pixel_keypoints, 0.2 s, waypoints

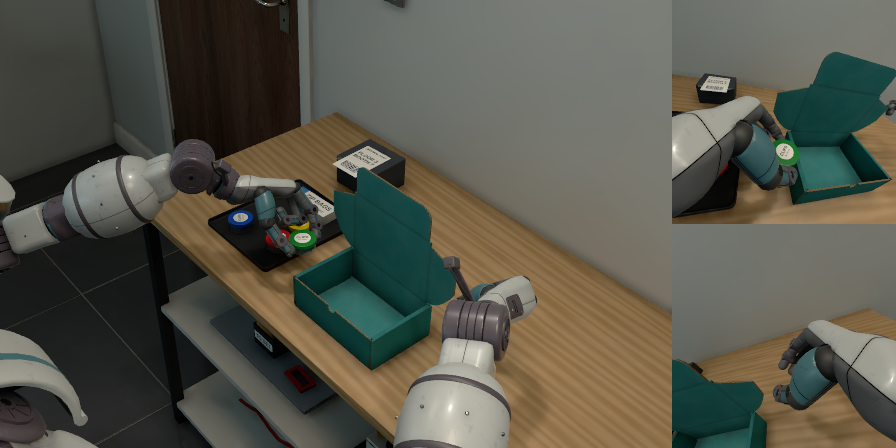R 245 124 1469, -26 8 96, 94 -20 27, 29, tips 21 33 153, 30 83 154, 6 83 155. L -67 29 1692, 50 87 1, -72 42 -56, 30, tips 21 -23 153, 22 -92 154, 9 -55 79. Base. Camera 1153, 0 -80 -60

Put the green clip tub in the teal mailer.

R675607500629613499657602500t499499500i500500500m500500500 L452458483474546483488536477t501491499i501508499m500500500 B500500500
